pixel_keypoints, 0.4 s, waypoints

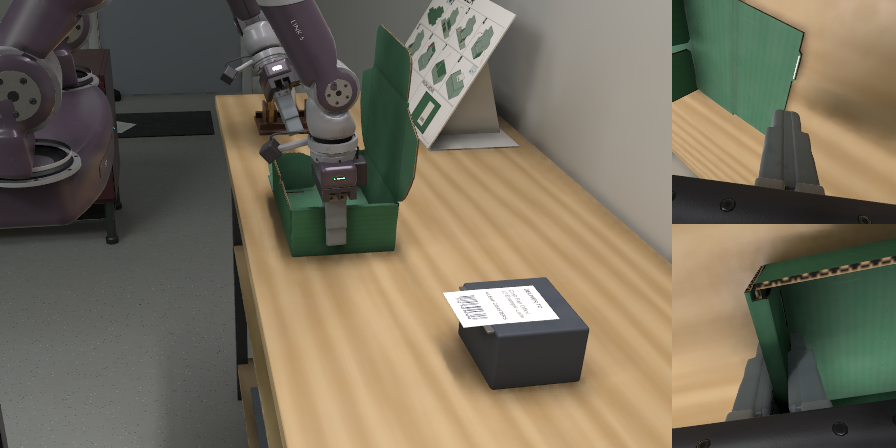R -2 14 1212, 2 90 45, -18 -44 88, 13. L -79 -183 1574, 35 93 -6, -17 13 98, 0. Base. Camera 571, 3 -90 -43

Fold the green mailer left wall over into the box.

R498406491500521504497510494 L440293504461381504462378504 B500501499
